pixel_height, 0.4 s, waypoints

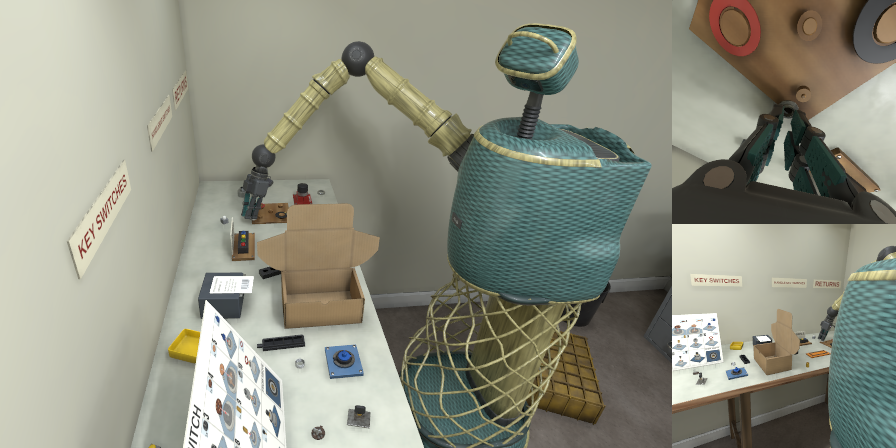R -289 814 1455, -23 96 -18, 62 1 -79, 13. Base. Camera 850, 3 50 86, 100 -5 0

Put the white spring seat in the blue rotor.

R249215035500500500501 B500500500
